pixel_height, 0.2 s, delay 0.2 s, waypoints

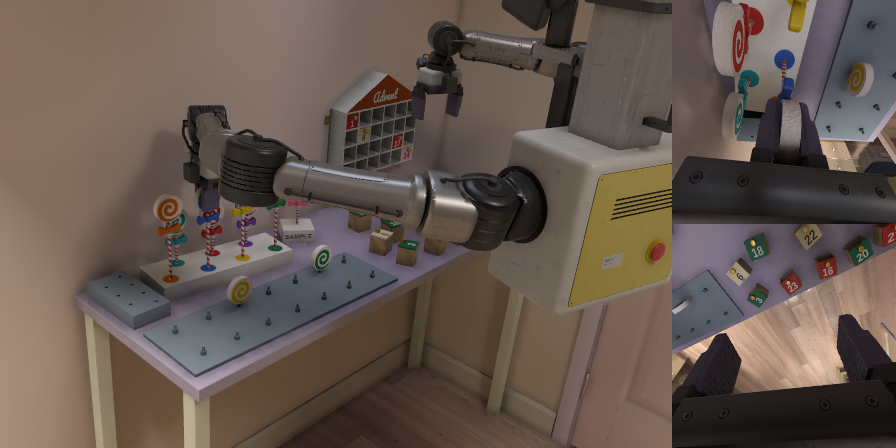R 269 416 1624, 0 100 0, 87 0 50, 94. L -229 575 1345, 1 100 0, 65 0 -76, 12. Base. Camera 764, 3 41 91, 100 -7 0

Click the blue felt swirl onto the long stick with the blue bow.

R434111349 L207202189499500501504 B500500500
